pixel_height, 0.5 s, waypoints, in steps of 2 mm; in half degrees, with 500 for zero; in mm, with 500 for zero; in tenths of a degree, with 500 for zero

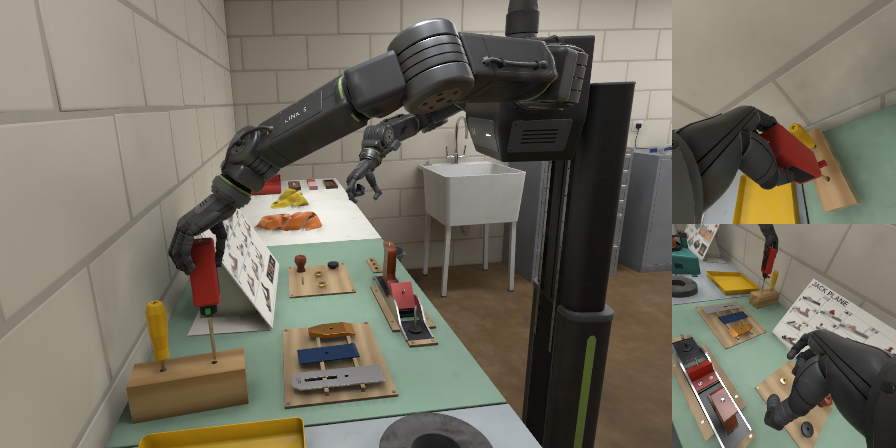R 72 266 1176, 18 94 -29, -86 0 -51, 36, tips 12 6 94, 13 73 95, 5 37 62, -8 34 56, -18 33 50. L -231 249 693, -5 100 7, 91 2 40, 35, tips 1 -15 103, 18 -61 105, 4 -64 106, -12 -63 103, -24 -58 92. Base. Camera 1357, -1 27 96, 100 3 0

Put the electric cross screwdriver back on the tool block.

R365200546500500500499t500500500i500500500m500500500r500500500l500500500 L201266548500500500485t511458482i500523492m500515495r501507499l500500500 B500500500
